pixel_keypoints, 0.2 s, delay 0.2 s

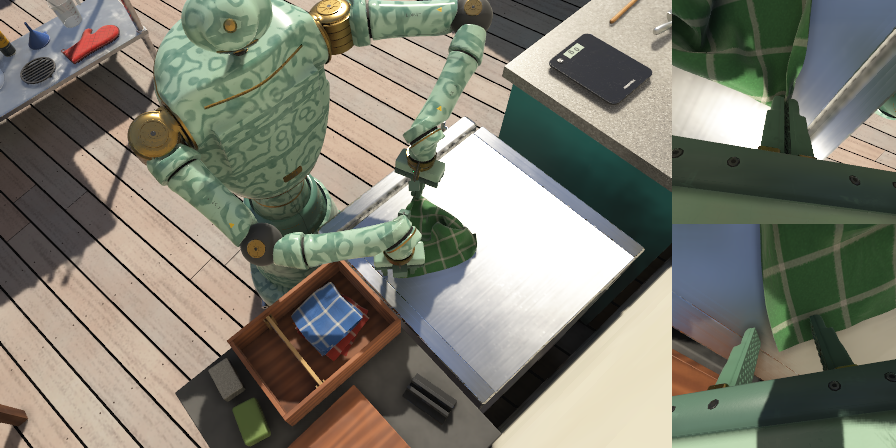R 151 110 1252, 11 40 91, 99 -8 -9, 53. L 206 -82 1327, 6 54 84, -87 -38 31, 2. Base. Camera 1177, -10 -48 -87

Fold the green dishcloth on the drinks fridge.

R561541503 L583406500576449499582452501 B500500500
